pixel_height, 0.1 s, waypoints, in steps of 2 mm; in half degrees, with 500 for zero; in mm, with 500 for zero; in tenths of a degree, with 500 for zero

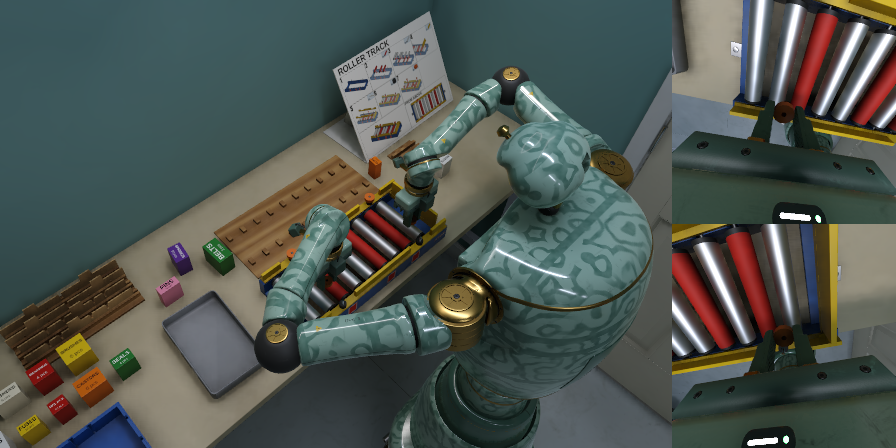R 212 1177 944, 0 100 0, 73 0 69, 25. L -6 1160 742, 0 100 -1, 73 1 68, 26. Base. Camera 2134, 1 79 62, 100 -1 0

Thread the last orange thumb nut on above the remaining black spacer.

R415223478500501499475 L326279487501501500474 B500500500
